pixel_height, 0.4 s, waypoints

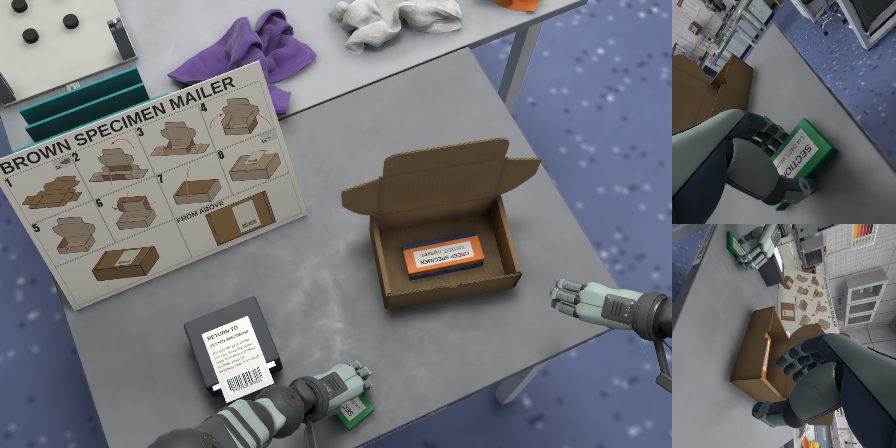R 334 1150 369, -14 89 44, -96 -22 15, 46, tips 13 10 105, 18 68 105, 3 69 105, -10 69 102. L -7 1274 255, 3 100 2, -81 4 -59, 46, tips 13 -10 104, 17 -68 105, 3 -68 105, -11 -68 102. Base. Camera 1287, -2 92 40, 100 2 0

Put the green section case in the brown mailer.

R576303137500500500501t500500500i500500500m500500500r500500500 L345396030500500499485t502463489i500521496m500512498r500506499 B500500500
